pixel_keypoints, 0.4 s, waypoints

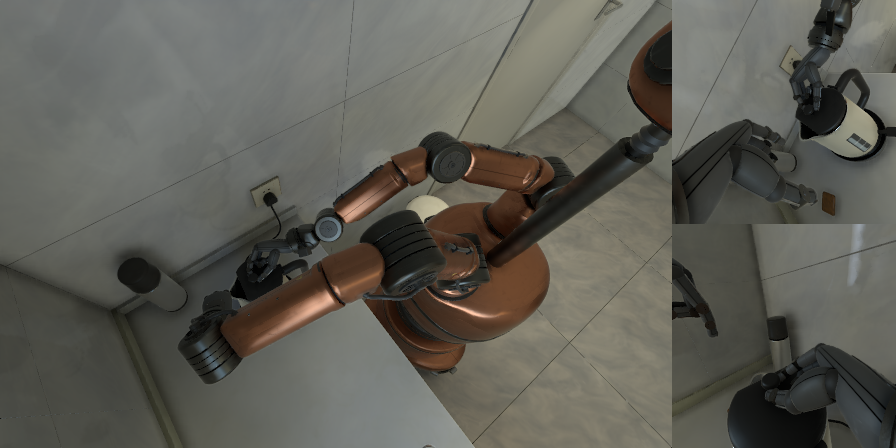R -194 123 801, -43 89 12, -89 -44 10, 4, tips 12 28 105, 13 53 106, 6 37 61, -8 33 55. L -217 190 681, -8 54 84, 37 80 -48, 45, tips 13 0 105, 13 -79 106, 5 -37 63, -8 -34 56. Camera 1016, 5 -46 -89

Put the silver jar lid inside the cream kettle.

R436512506422582513416577514t500501500i500499500m500500500r500500500 L381605500398657502391617498t500500500i500500500m500500500r500500500
